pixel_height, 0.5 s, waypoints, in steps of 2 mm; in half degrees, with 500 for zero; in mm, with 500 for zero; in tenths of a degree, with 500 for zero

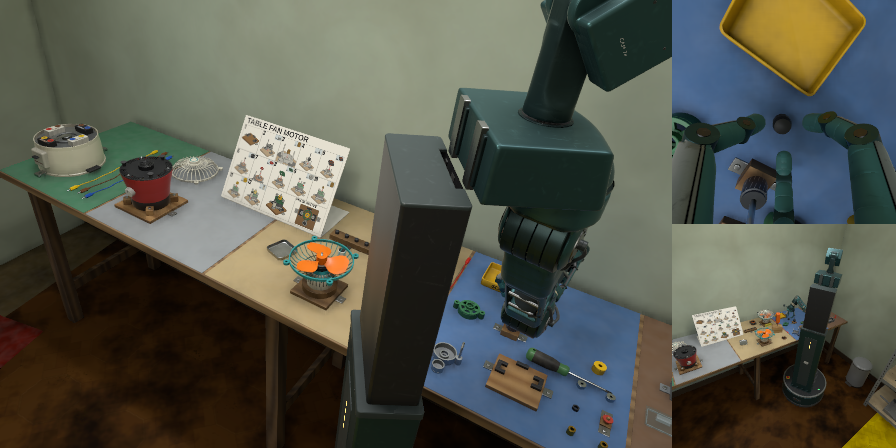R 569 896 1019, 8 98 15, 90 -1 -44, 46, tips 0 -31 152, 27 16 153, -27 16 152. Base. Camera 1747, 4 56 83, 100 -7 0

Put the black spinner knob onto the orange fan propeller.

R514302414488500506501t500499500i500500500m500500500 B500500500
